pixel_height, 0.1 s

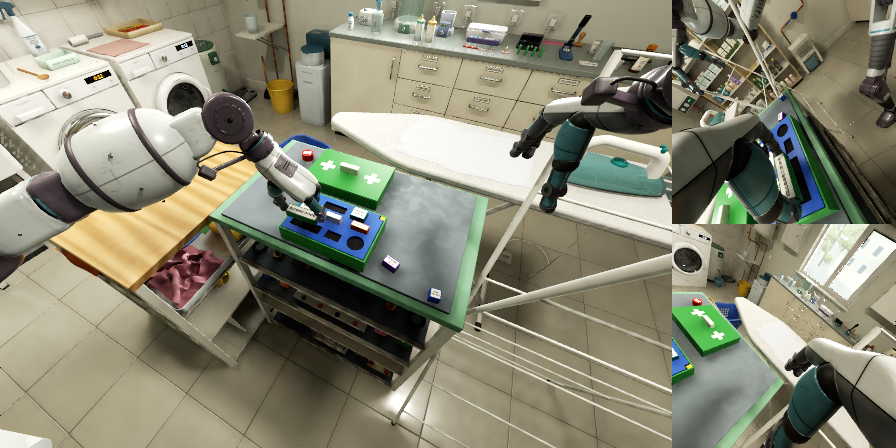R 348 299 367, 0 100 0, 14 0 99, 119, tips 21 -14 152, 30 130 154, 6 130 155. L -83 463 430, 3 98 21, -93 -5 36, 49, tips 21 -12 153, 21 -107 155, 9 -56 79. Camera 575, 0 77 64, 100 0 0

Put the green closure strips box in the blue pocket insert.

R533172277500500500500 L302213106501507502485t500490500i501511500m500500500
